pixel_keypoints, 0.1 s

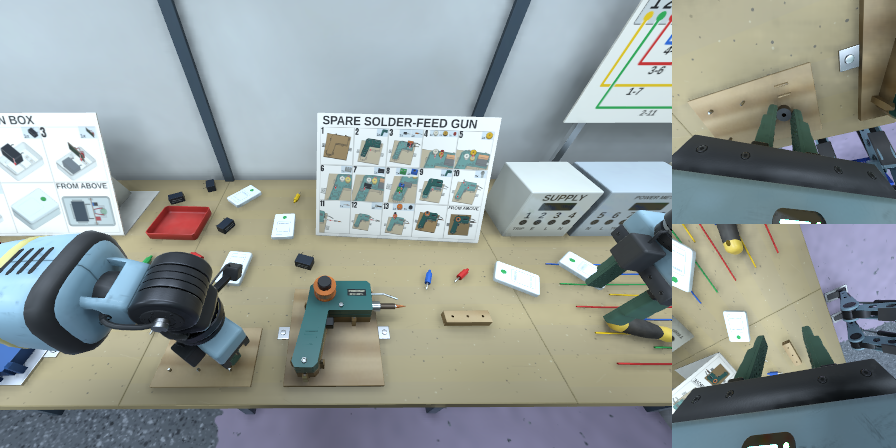R 395 107 366, 0 71 71, -25 69 -68, 50. L -192 226 445, -1 71 71, 87 36 -35, 21. Base. Head 0 45. Camera 499, 0 -71 -71

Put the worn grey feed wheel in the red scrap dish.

R849529501 L366646500399698502384682498 B500500500 E500499
